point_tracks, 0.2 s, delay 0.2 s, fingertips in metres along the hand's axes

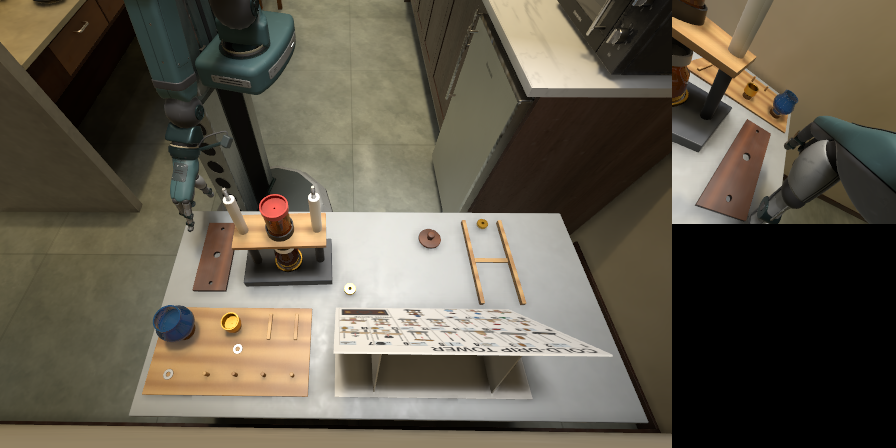R -336 -33 801, 1 56 83, -25 80 -55, 64, tips 15 -9 124, 15 97 126, 7 43 74. Base. Camera 787, -1 -53 -85
0: (179.0, 176.2, 0.702)
1: (206.6, 196.6, 0.824)
2: (190.3, 223.1, 0.778)
3 thumb: (0.015, -0.009, 0.124)
4 index: (0.015, 0.097, 0.126)
5 middle: (0.007, 0.043, 0.074)
base: (0.000, 0.000, 0.000)

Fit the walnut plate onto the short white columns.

0: (202.3, 199.5, 0.753)
1: (216.8, 213.3, 0.876)
2: (209.3, 240.5, 0.831)
4 index: (0.015, 0.101, 0.125)
